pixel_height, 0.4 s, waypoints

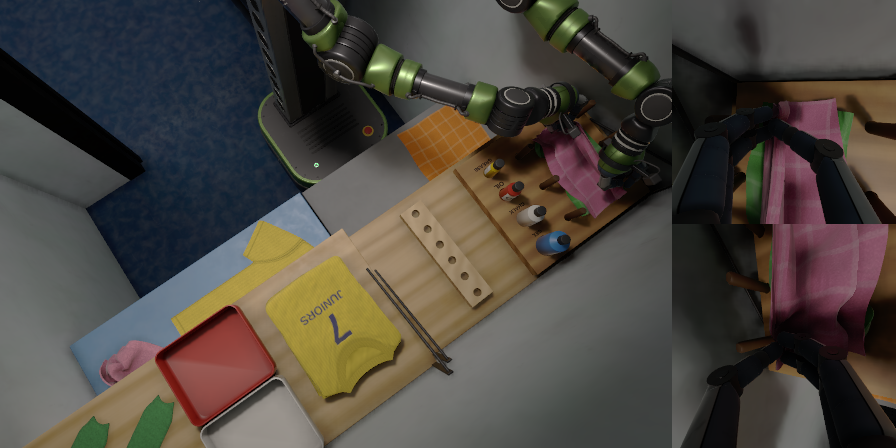R 521 967 425, 61 79 5, -68 56 -47, 0, tips 0 -10 144, 12 2 146, -12 2 145. L 619 976 274, 40 88 -26, -82 23 -52, 0, tips 0 -8 140, 12 -21 146, -12 -18 145. Base. Camera 1376, 0 98 19, 100 0 0

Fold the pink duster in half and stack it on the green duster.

R569117395500500499500t500518491i500485492m500486493 L616182388500500500500t500492494i500513495m500511496 B500500500
